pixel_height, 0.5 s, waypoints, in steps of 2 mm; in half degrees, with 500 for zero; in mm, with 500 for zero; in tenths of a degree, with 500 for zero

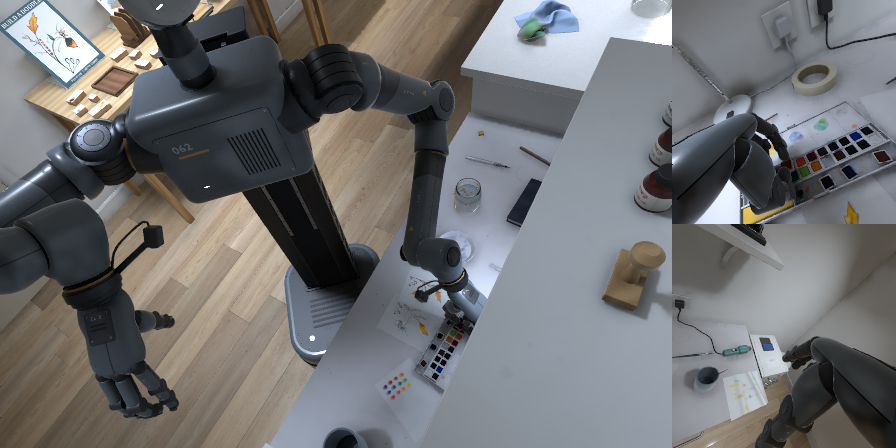R -369 538 154, 0 100 0, 17 0 -98, 96, tips 17 -13 122, 29 106 123, 6 107 125, -18 107 121. L 79 1023 334, -22 97 -11, -83 -13 54, 2, tips 17 -31 108, 25 -56 110, 6 -44 70, -13 -41 62. Base. Camera 1796, -19 82 54, 98 22 0

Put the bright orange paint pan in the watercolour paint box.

R164360629 L467323380501487501498t501497499i500504498m500500501r500500500 B500500500
